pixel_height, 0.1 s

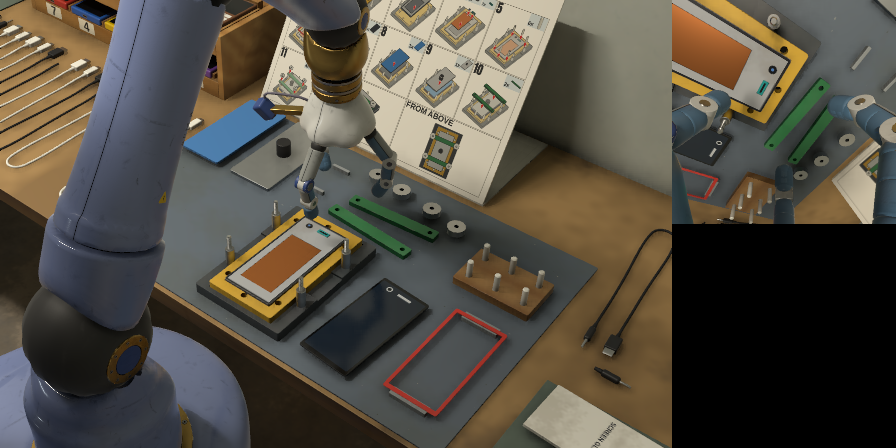R 21 770 977, 4 100 5, 60 -7 79, 87, tips 0 -57 146, 42 25 146, -43 25 147. Base. Camera 865, 1 65 76, 100 -2 0

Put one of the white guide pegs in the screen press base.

R357188098499497501481t500508500i490494500m510494500 B500500500
